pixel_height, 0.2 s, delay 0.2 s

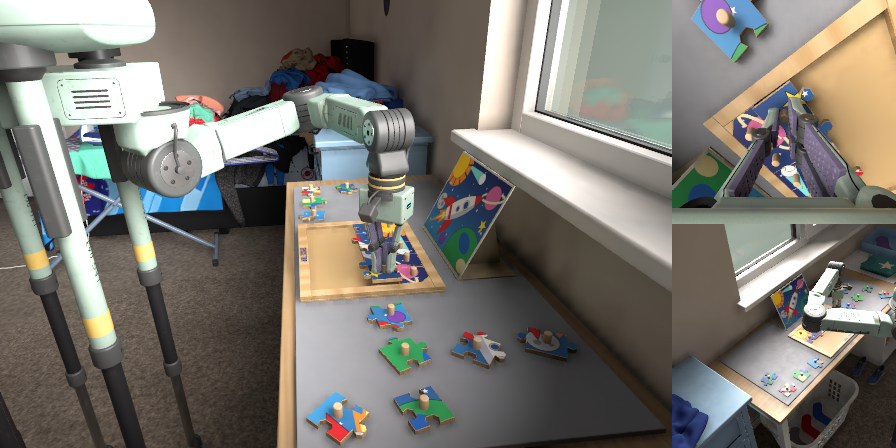R 81 399 719, 0 100 0, -86 0 51, 9. Base. Camera 452, -1 41 91, 100 3 0

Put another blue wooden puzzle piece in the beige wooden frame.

R384263049499502500498 B500500500
